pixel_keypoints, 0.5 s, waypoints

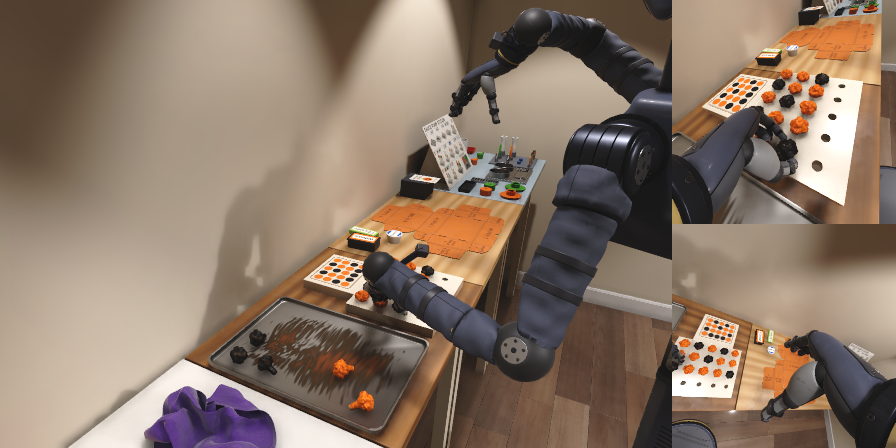R 329 -259 1106, -1 92 39, -66 -30 69, 96, tips 15 -12 123, 21 106 124, 4 106 125, -13 107 122, -28 104 102. L 155 197 1130, 41 78 47, 28 38 -88, 20, tips 15 -23 124, 15 -71 125, 6 -45 63, -10 -43 56, -22 -42 51. Base. Camera 673, 1 -92 -40

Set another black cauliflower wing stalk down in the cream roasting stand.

R642258500 L544566501566627497558611504t500507500i501493500m500501505r500502504l500501502 B500500500
